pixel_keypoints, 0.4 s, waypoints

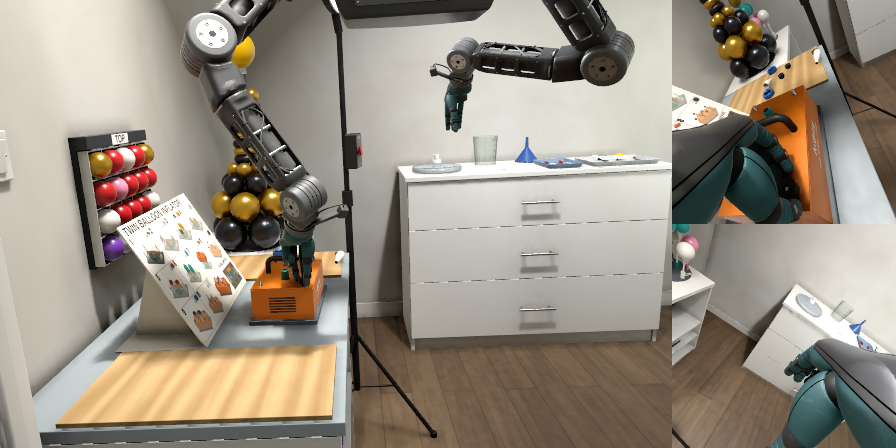R 345 -286 1566, 5 97 22, 7 -22 97, 96, tips 15 -12 123, 21 106 124, 4 106 125, -13 107 122. L -73 119 1190, 6 98 21, 33 18 -93, 30, tips 15 -24 124, 24 -69 125, 6 -69 125, -10 -40 66. Base. Camera 476, -6 -97 -22

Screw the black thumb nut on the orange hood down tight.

R615292500 L463500499475578514457577485t500500500i500499500m500499500r500500500 B500500500
